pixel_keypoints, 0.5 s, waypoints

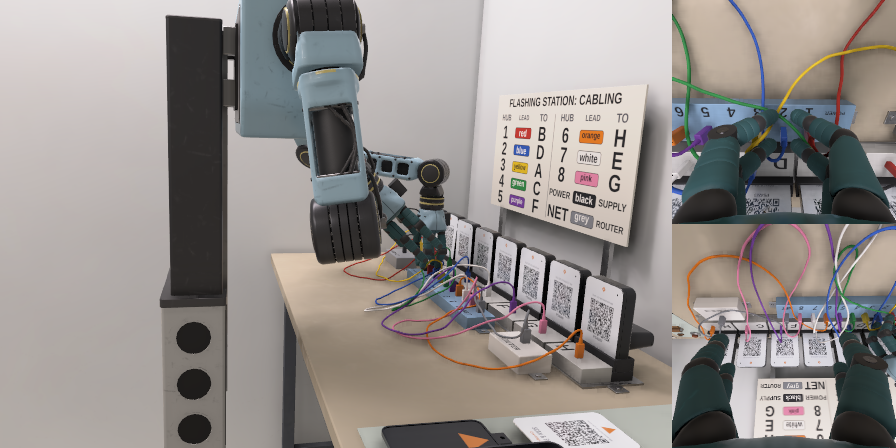R 158 35 1105, 66 70 27, -20 -19 96, 112, tips 19 -66 131, 19 66 131, -19 66 131, -19 -66 131. L 227 93 1402, -4 98 18, -20 -19 96, 12, tips 19 14 131, 19 -14 131, -19 -16 131, -19 15 130. Base. Camera 407, 3 -98 -18

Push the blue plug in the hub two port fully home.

R540461500591537503570516498i500500500r500500500 L595455494589525496594530491t500501500i500500500m500501500r500499501 B500500500
